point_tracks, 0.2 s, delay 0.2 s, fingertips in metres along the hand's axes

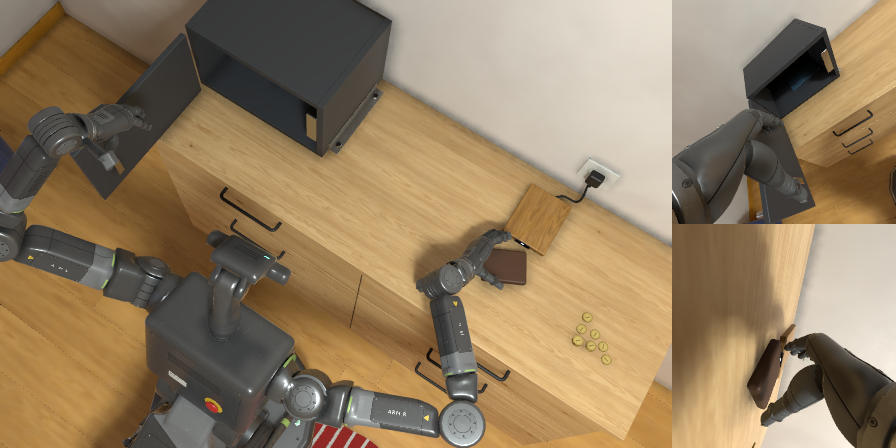R 399 93 1657, 82 28 49, 11 -93 36, 96, tips 15 -12 123, 21 106 124, 4 106 125, -13 107 122, -28 104 102. L -439 -167 1429, -3 36 93, -56 77 -31, 96, tips 15 12 123, 21 -106 124, 4 -106 125, -13 -107 122, -28 -104 102. Camera 1585, 3 -36 -93
0: (462.6, 248.1, 1.598)
1: (498.1, 284.0, 1.636)
2: (499.1, 238.9, 1.678)
3 thumb: (0.015, -0.012, 0.123)
4 index: (0.021, 0.106, 0.124)
5 middle: (0.004, 0.106, 0.125)
6 ring: (-0.013, 0.107, 0.122)
7 little: (-0.028, 0.104, 0.102)
10: (110.5, 114.7, 1.317)
11: (108.2, 164.2, 1.411)
12: (144.2, 123.8, 1.447)
13 thumb: (0.015, 0.012, 0.123)
14 index: (0.021, -0.106, 0.124)
15 middle: (0.004, -0.106, 0.125)
16 ring: (-0.013, -0.107, 0.122)
17 little: (-0.028, -0.104, 0.102)

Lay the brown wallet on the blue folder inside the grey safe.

0: (461.7, 251.0, 1.616)
1: (496.9, 285.7, 1.655)
2: (497.8, 242.3, 1.695)
3 thumb: (0.015, -0.006, 0.125)
4 index: (0.021, 0.101, 0.125)
5 middle: (0.004, 0.102, 0.125)
6 ring: (-0.013, 0.101, 0.122)
7 little: (-0.028, 0.100, 0.104)
10: (110.3, 114.8, 1.317)
11: (108.0, 164.3, 1.410)
12: (144.0, 123.9, 1.447)
